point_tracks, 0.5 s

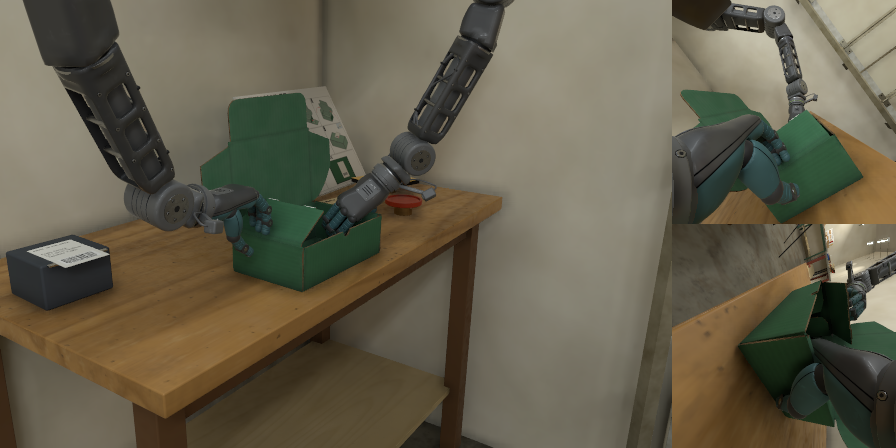R 8 22 1272, -46 63 63, -62 28 -73, 4, tips 12 37 123, 20 56 123, 5 57 124, -12 58 121. L -135 22 1045, 27 66 70, -46 73 -51, 33, tips 15 -19 125, 21 -65 123, 4 -68 123, -12 -75 122. Base. Camera 419, 1 -95 -30
0: (367.6, 195.5, 1.197)
1: (342.7, 232.1, 1.281)
2: (335.5, 235.5, 1.264)
3: (0.012, 0.037, 0.123)
4: (0.020, 0.056, 0.123)
5: (0.005, 0.057, 0.124)
6: (-0.012, 0.058, 0.121)
10: (228.1, 186.3, 0.960)
11: (247.3, 247.5, 1.031)
12: (263.6, 224.6, 1.058)
13: (0.015, -0.019, 0.125)
14: (0.021, -0.065, 0.123)
15: (0.004, -0.068, 0.123)
16: (-0.012, -0.075, 0.122)
base: (0.000, 0.000, 0.000)

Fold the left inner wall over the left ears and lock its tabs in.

0: (367.1, 196.2, 1.194)
1: (340.9, 232.9, 1.276)
2: (335.0, 235.7, 1.262)
3: (0.016, 0.062, 0.112)
4: (0.021, 0.049, 0.120)
5: (0.005, 0.051, 0.121)
6: (-0.012, 0.056, 0.120)
10: (271.9, 180.2, 1.014)
11: (252.2, 246.9, 1.055)
12: (277.7, 232.6, 1.103)
13: (0.015, -0.018, 0.124)
14: (0.021, -0.087, 0.127)
15: (0.004, -0.075, 0.126)
16: (-0.013, -0.075, 0.122)
